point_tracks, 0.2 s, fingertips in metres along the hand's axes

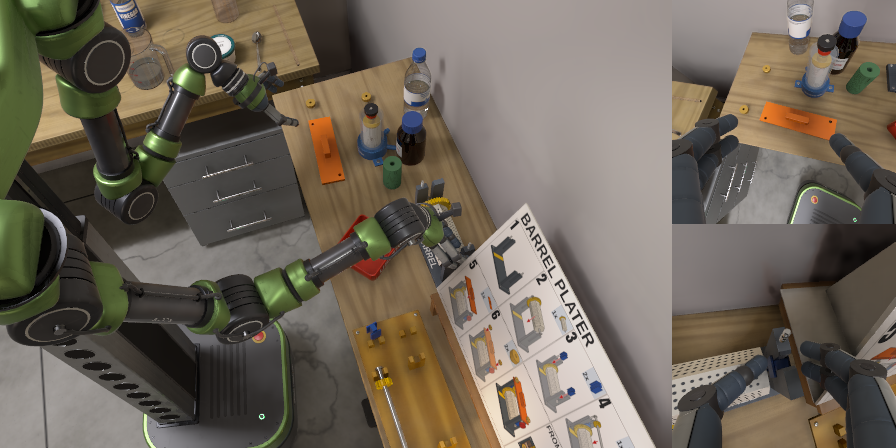R 263 59 1347, 67 49 56, 7 70 -71, 33, tips 0 -25 145, 12 25 147, -12 25 147. L -122 -284 1471, 57 6 82, 41 84 -34, 92, tips 0 56 145, 12 -54 146, -12 -54 146. Base. Camera 1356, -7 -48 -87
0: (424.1, 222.9, 1.280)
1: (454.2, 241.5, 1.366)
2: (459.4, 259.5, 1.329)
3 thumb: (0.000, -0.025, 0.145)
4 index: (0.012, 0.025, 0.147)
5 middle: (-0.012, 0.025, 0.147)
10: (248.3, 90.7, 1.372)
11: (292.2, 121.3, 1.451)
12: (274.0, 84.3, 1.490)
13 thumb: (0.000, 0.056, 0.145)
14 index: (0.012, -0.054, 0.146)
15 middle: (-0.012, -0.054, 0.146)
base: (0.000, 0.000, 0.000)

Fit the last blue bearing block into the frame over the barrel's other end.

0: (425.1, 214.3, 1.250)
1: (455.9, 233.9, 1.335)
2: (461.3, 252.1, 1.298)
3 thumb: (0.000, -0.026, 0.145)
4 index: (0.012, 0.024, 0.147)
5 middle: (-0.012, 0.024, 0.146)
10: (248.3, 90.7, 1.372)
11: (292.2, 121.4, 1.451)
12: (274.0, 84.2, 1.490)
